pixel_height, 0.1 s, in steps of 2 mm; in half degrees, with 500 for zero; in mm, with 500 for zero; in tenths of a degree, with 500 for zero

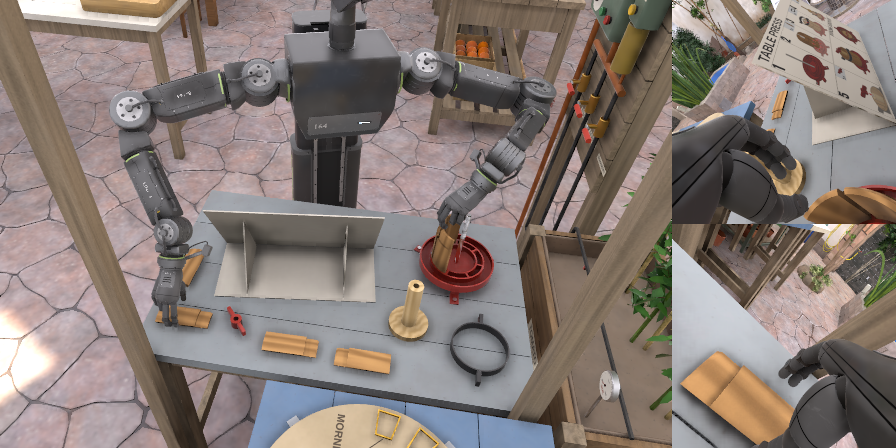R -353 1042 768, 0 100 0, -12 0 -99, 65, tips 12 1 104, 20 78 106, 6 78 105, -8 34 55, -18 33 50. L 309 865 921, -5 100 1, 87 4 48, 23, tips 13 -21 105, 20 -57 106, 5 -57 106, -8 -34 55, -18 -33 50. Base. Camera 1837, 2 69 72, 100 -3 0

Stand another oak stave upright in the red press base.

R179314387500501500499t500500500i500500499m500500500r500500500l500500500 L449220486500500500501t500500500i500499500m500499500r500500499l501500499 B500500500
